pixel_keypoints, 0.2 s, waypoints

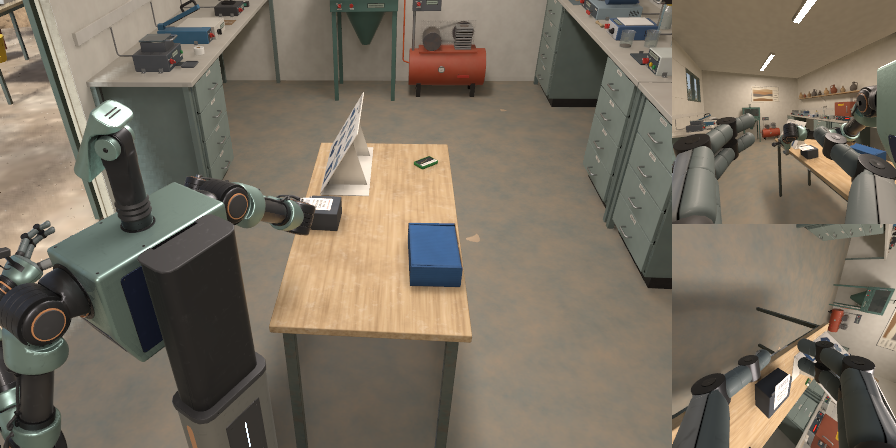R -361 -83 1898, 25 8 97, -8 -99 10, 29, tips 0 -24 146, 12 23 147, -12 23 147. L -655 26 1332, 47 -71 52, 87 31 -37, 65, tips 0 42 145, 12 -40 147, -12 -41 146. Base. Camera 1955, -4 -83 -56

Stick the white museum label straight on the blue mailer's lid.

R388458517408472514409446511t500500500i500500500m500500500 L185572500238525499211505501t500499500i500500500m500500500 B500500500
